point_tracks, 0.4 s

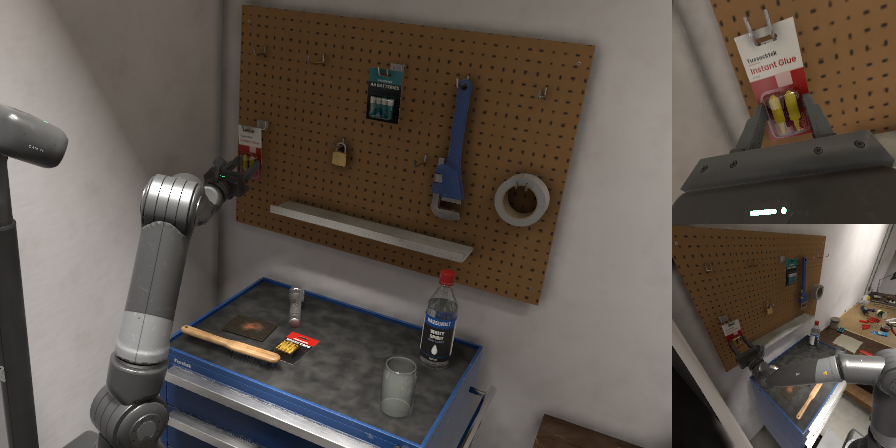R -245 -166 1763, 46 -57 68, 88 24 -40, 53. Camera 871, 8 -93 -36
0: (220.0, 185.8, 1.682)
1: (234.6, 159.8, 1.778)
2: (256.7, 165.0, 1.749)

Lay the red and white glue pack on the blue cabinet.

0: (212.8, 177.0, 1.644)
1: (229.7, 159.7, 1.753)
2: (250.8, 164.7, 1.725)
